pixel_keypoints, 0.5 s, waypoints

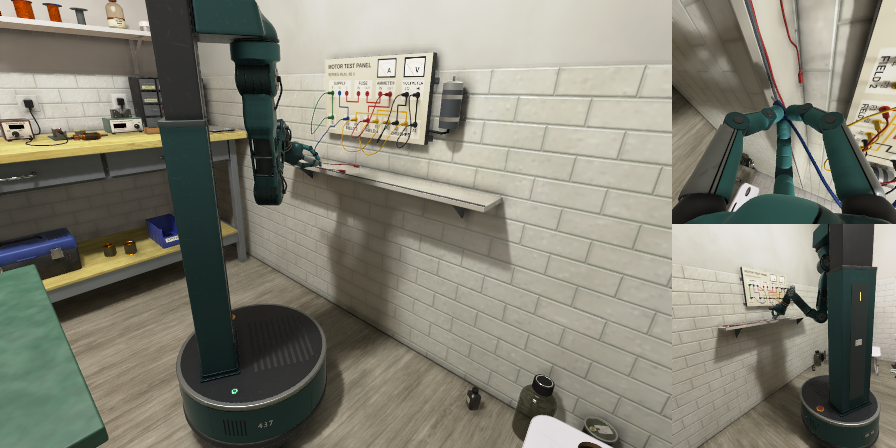R -81 -259 1426, 76 19 61, 60 -57 -56, 5, tips 0 -10 153, 10 6 152, -10 6 153. Base. Camera 1133, 1 -93 -37

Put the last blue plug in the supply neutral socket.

R451340488478358468479357469t500505498i493496496m508496496 B500500500
